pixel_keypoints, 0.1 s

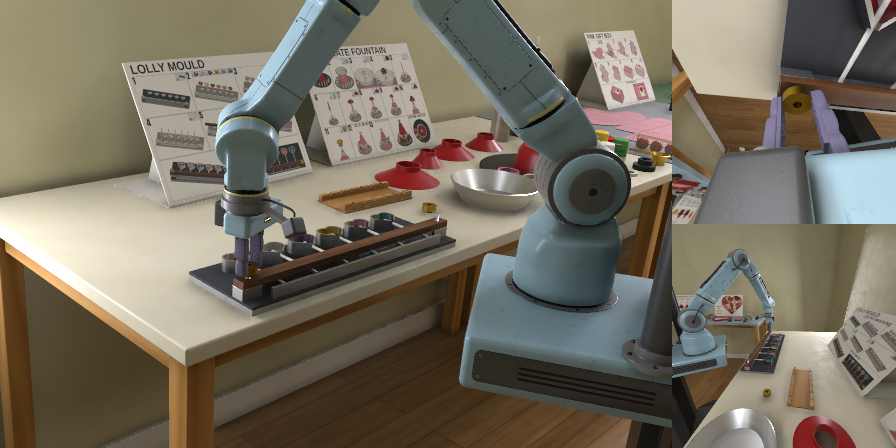R -134 61 1138, -7 94 34, 42 -28 86, 27. Base. Camera 1303, 7 -94 -34

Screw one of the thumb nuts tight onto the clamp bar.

R407442504393563511417555497 B500500500
